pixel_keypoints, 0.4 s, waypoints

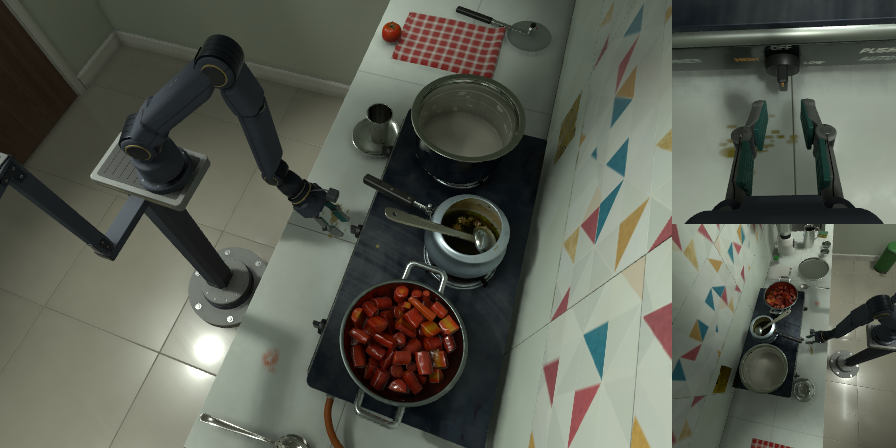R 9 2 1156, 64 53 55, -34 85 -41, 34. Camera 1093, -6 -45 -89

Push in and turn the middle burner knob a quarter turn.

R482466499515495498510516501
